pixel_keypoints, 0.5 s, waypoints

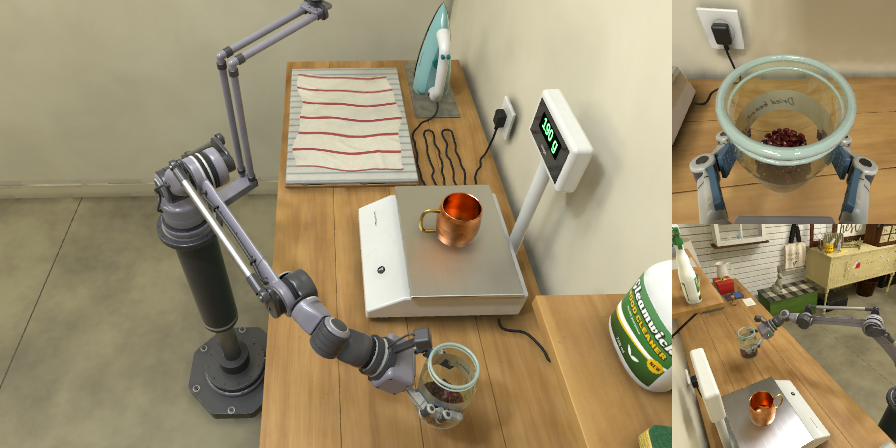R 192 273 835, 85 42 31, -9 71 -70, 86. Camera 952, 0 -66 -75

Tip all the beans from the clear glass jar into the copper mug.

R566610506617641497625694490
